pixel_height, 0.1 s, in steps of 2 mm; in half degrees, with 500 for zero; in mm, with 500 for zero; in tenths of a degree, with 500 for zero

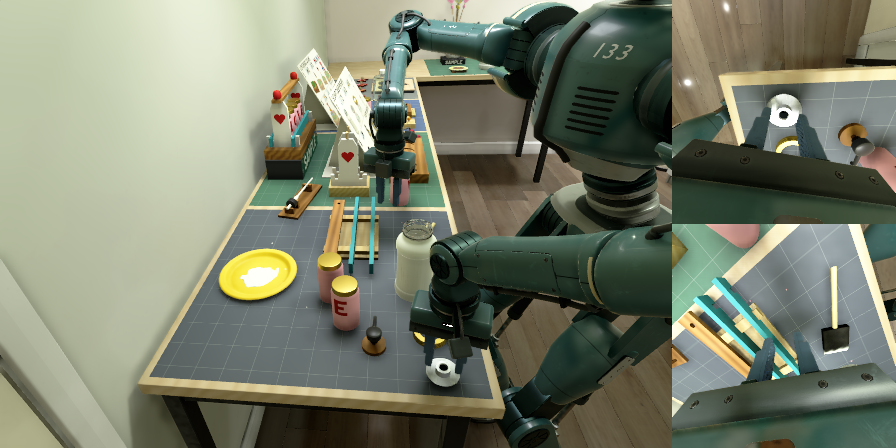R 102 469 822, 0 100 -1, 88 0 -48, 28. L 145 530 400, 0 100 0, -93 0 37, 36. Base. Camera 1316, -3 54 84, 100 5 0

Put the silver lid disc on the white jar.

R387198423 L442365386500500501500 B500500500
